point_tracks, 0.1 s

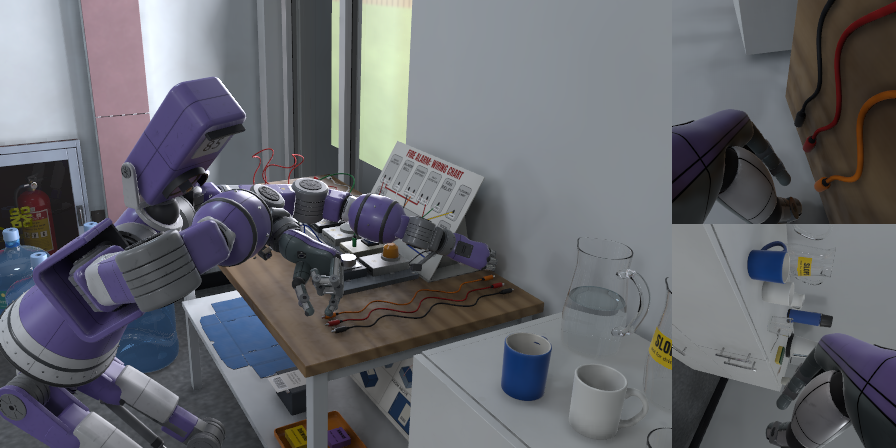R -27 136 1059, 2 78 -62, 100 0 2, 6, tips 15 32 124, 16 62 126, 6 43 74, -10 40 66. L 383 105 1685, 55 23 80, -77 -23 59, 6, tips 15 -32 124, 15 -63 126, 6 -44 74, -10 -40 66. Base. Camera 1552, 1 -93 -36
0: (318.4, 247.1, 1.133)
1: (310.3, 307.2, 1.058)
2: (326.5, 307.0, 1.059)
3: (0.015, 0.032, 0.124)
4: (0.016, 0.062, 0.126)
5: (0.006, 0.043, 0.074)
6: (-0.010, 0.040, 0.066)
10: (466.1, 255.0, 1.589)
11: (479.5, 262.4, 1.693)
12: (488.8, 265.2, 1.677)
13: (0.015, -0.032, 0.124)
14: (0.015, -0.063, 0.126)
15: (0.006, -0.044, 0.074)
16: (-0.010, -0.040, 0.066)
base: (0.000, 0.000, 0.000)

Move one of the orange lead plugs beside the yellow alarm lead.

0: (317.8, 247.4, 1.134)
1: (309.7, 307.1, 1.058)
2: (325.8, 307.0, 1.059)
3: (0.016, 0.032, 0.124)
10: (467.0, 257.0, 1.592)
11: (480.3, 264.4, 1.696)
12: (489.8, 267.2, 1.680)
13: (0.014, -0.031, 0.124)
15: (0.006, -0.044, 0.073)
